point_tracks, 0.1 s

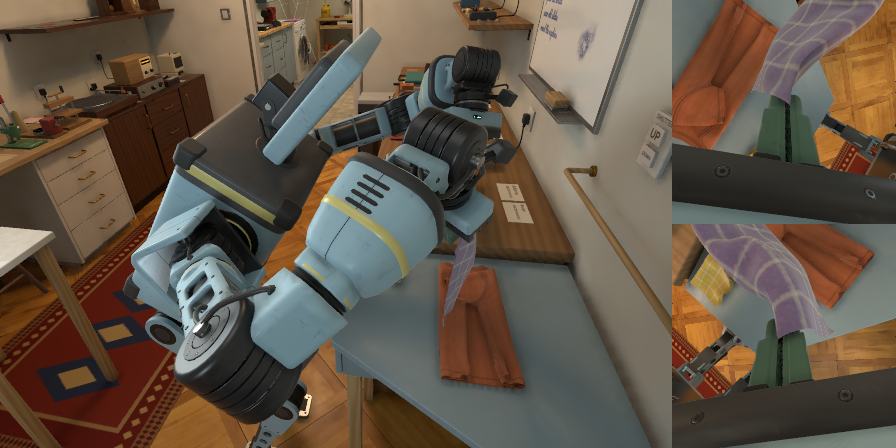R 176 14 600, 28 48 83, 63 57 -53, 2. L 256 -100 768, -8 99 6, -97 -6 -23, 2. Base. Camera 1459, -4 -84 -55
0: (445.7, 189.4, 0.500)
1: (443.2, 227.9, 0.606)
2: (454.2, 236.1, 0.594)
10: (470.0, 111.5, 0.760)
11: (458.9, 172.2, 0.766)
12: (468.7, 173.2, 0.771)
base: (0.000, 0.000, 0.000)

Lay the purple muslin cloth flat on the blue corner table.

0: (430.2, 195.7, 0.513)
1: (426.1, 230.9, 0.621)
2: (436.6, 240.2, 0.610)
10: (463.3, 117.1, 0.771)
11: (447.5, 176.2, 0.780)
12: (457.5, 177.9, 0.786)
